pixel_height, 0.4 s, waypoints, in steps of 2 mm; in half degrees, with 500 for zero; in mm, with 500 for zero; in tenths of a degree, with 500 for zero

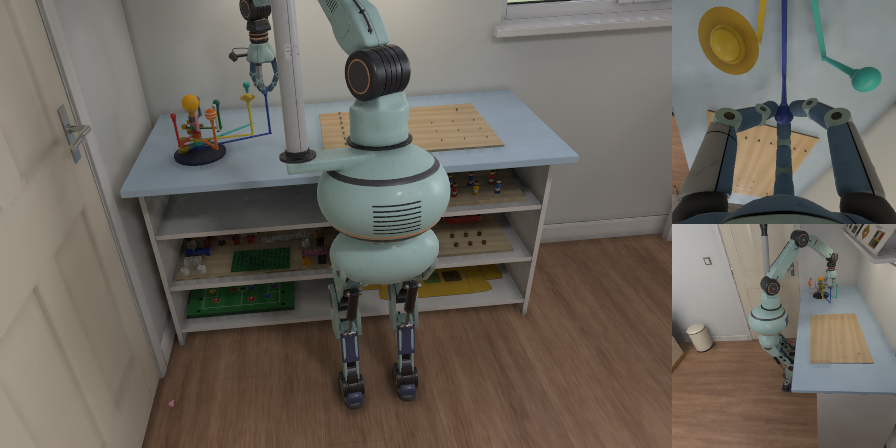R -259 571 1723, 0 100 0, 13 0 99, 15, tips 0 -16 146, 14 7 145, -13 7 146. Base. Camera 1536, -3 54 84, 100 5 0

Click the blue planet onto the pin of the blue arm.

R264087482500500500509t500494500i505502500m495502501 B500500500
